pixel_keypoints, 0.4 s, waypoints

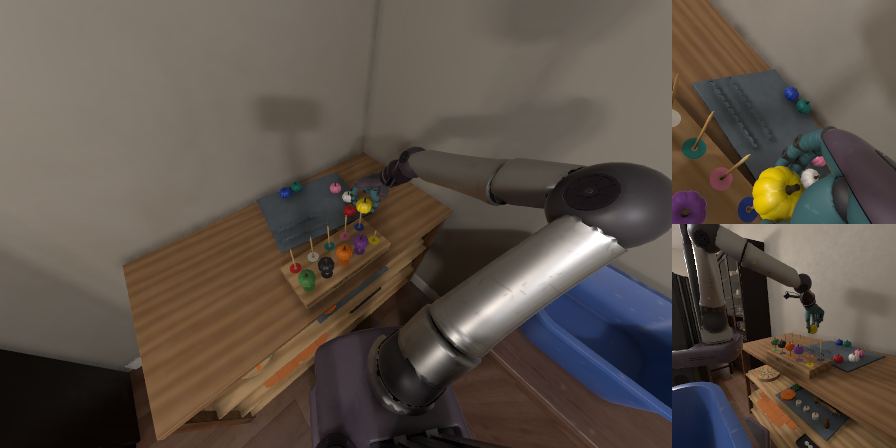R 96 -66 756, 0 64 77, -80 -46 38, 48, tips 15 15 124, 24 79 125, 6 78 125, -10 42 56, -22 42 51. Base. Head -8 50. Camera 759, 0 -64 -77

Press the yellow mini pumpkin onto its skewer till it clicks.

R546457548547500547534490538t501518497i499491499m500491498r500500501l501499501 B500500500
